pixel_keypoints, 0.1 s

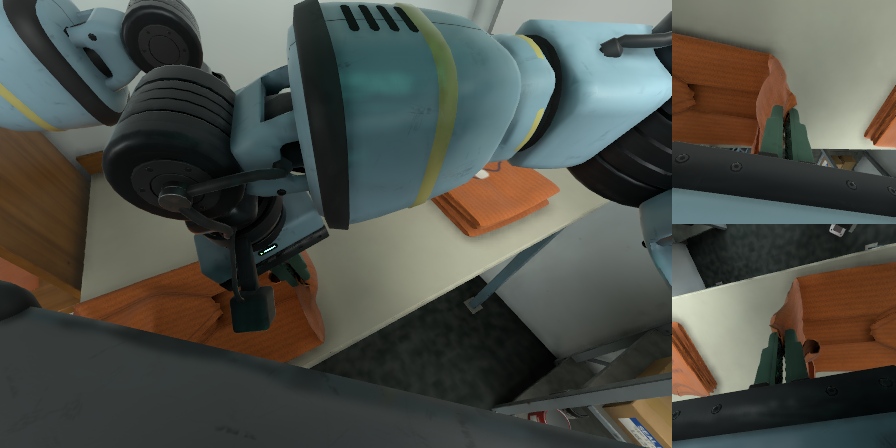R -50 62 337, 20 53 82, -87 49 -10, 5. L -140 -88 454, 20 53 83, 87 -48 10, 5. Base. Head 12 52. Camera 1351, 0 -62 -78

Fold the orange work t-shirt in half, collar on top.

R419495503471562503451579501 L378328503426415503411427502 B499501500 E500500
